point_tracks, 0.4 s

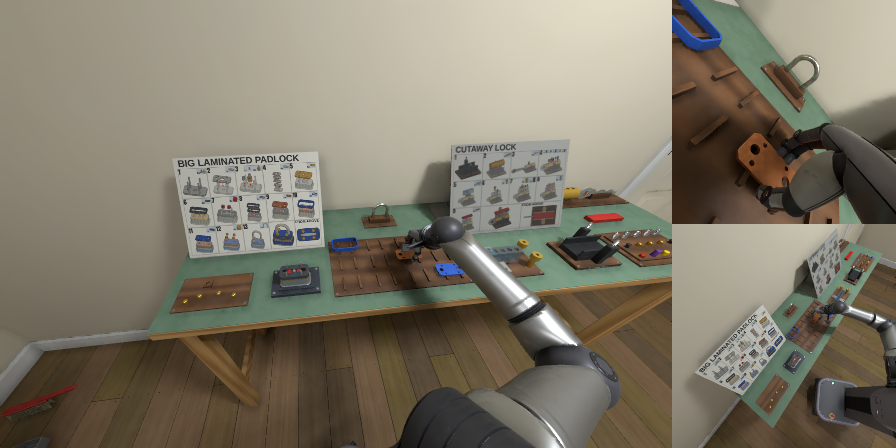R 233 90 703, 0 76 64, -4 -64 76, 35, tips 13 16 104, 19 64 105, 5 64 105, -8 34 52. Base. Head -32 40. Camera 542, 0 -77 -64
0: (420.1, 222.3, 0.626)
1: (413.2, 259.0, 0.682)
2: (408.0, 245.8, 0.724)
3: (0.013, 0.016, 0.104)
4: (0.019, 0.064, 0.105)
5: (0.005, 0.064, 0.105)
6: (-0.008, 0.034, 0.052)
base: (0.000, 0.000, 0.000)
head: (-0.559, 0.697)

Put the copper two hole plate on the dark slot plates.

0: (403.5, 214.7, 0.589)
1: (397.1, 252.2, 0.651)
2: (393.7, 242.2, 0.682)
3: (0.014, 0.036, 0.099)
4: (0.019, 0.054, 0.103)
5: (0.005, 0.054, 0.102)
6: (-0.008, 0.034, 0.050)
head: (-0.556, 0.697)
